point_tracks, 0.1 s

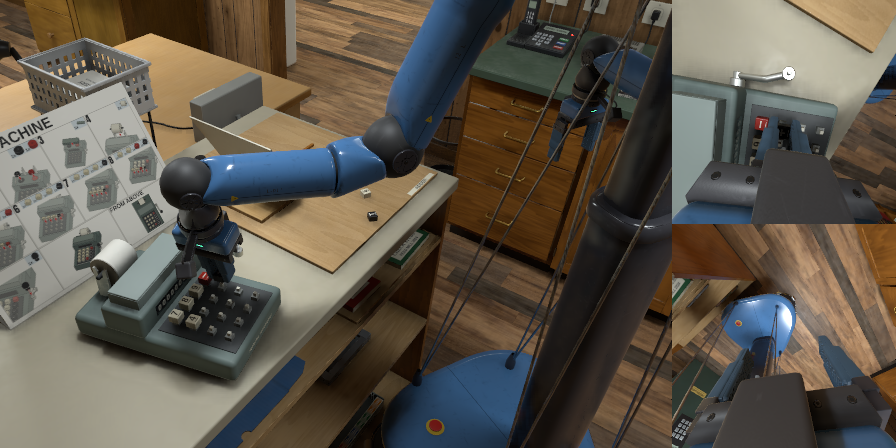R 534 -170 1356, -2 79 62, 88 -27 38, 94. L -197 80 1025, 6 61 79, 94 22 -25, 18. Base. Camera 1636, 3 -79 -62
0: (585.2, 99.8, 1.282)
1: (551.5, 153.8, 1.334)
2: (588.5, 142.5, 1.377)
10: (203.2, 226.9, 0.930)
11: (229.9, 272.1, 1.020)
12: (209.9, 266.7, 1.029)
base: (0.000, 0.000, 0.000)

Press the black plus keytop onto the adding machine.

0: (585.2, 99.8, 1.282)
1: (551.4, 153.8, 1.334)
2: (588.4, 142.5, 1.378)
10: (203.4, 227.5, 0.931)
11: (225.1, 271.3, 1.023)
12: (214.6, 268.5, 1.028)
